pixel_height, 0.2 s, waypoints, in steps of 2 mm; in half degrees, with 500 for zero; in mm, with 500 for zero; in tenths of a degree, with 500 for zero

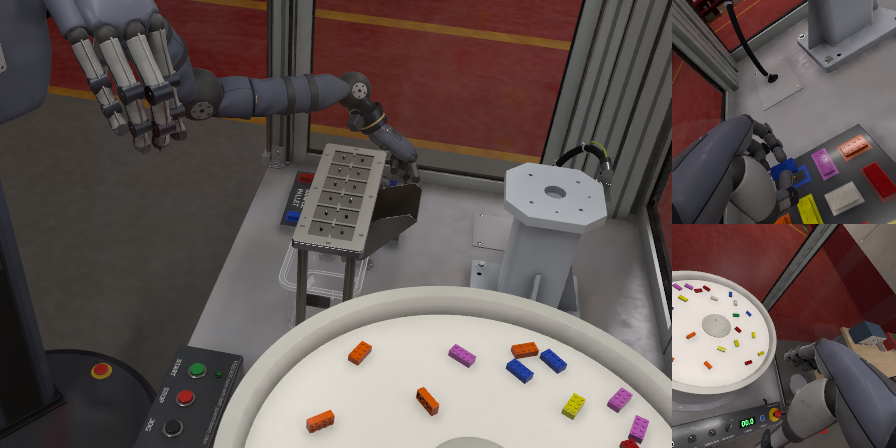R -153 342 586, 0 100 0, 68 0 -73, 96, tips 15 -12 123, 21 106 124, 4 106 125, -13 107 122, -28 104 102. L 171 946 1313, -3 99 -15, -99 -1 15, 4, tips 18 -33 107, 19 -59 108, 6 -45 62, -10 -43 56, -22 -42 51. Base. Camera 1721, 4 62 78, 100 -6 0

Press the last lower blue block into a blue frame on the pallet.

R132099689 L392188387500500500496t501493496i501509495m500501501r500500500l500500500
